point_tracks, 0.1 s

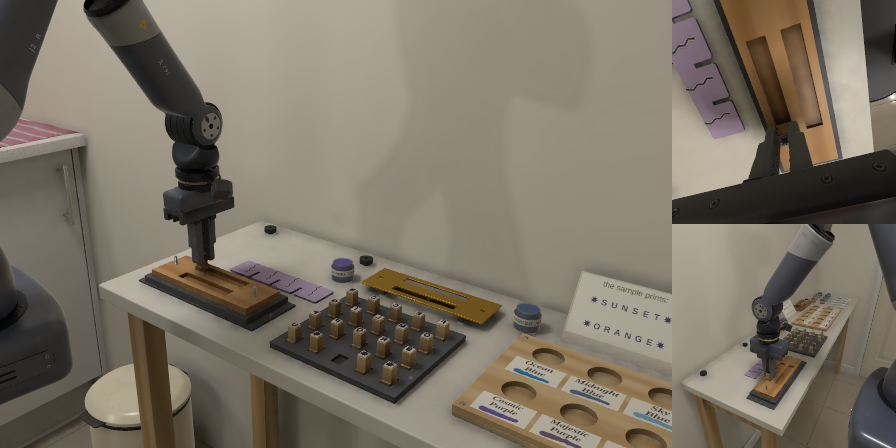R -223 51 1092, -1 94 35, -61 28 -74, 13. Camera 493, 1 -93 -36
0: (197.5, 185.1, 1.049)
1: (209.5, 250.3, 1.104)
2: (194.8, 256.3, 1.080)

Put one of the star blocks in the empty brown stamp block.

0: (197.2, 187.8, 1.051)
1: (208.0, 253.2, 1.104)
2: (195.9, 258.2, 1.084)
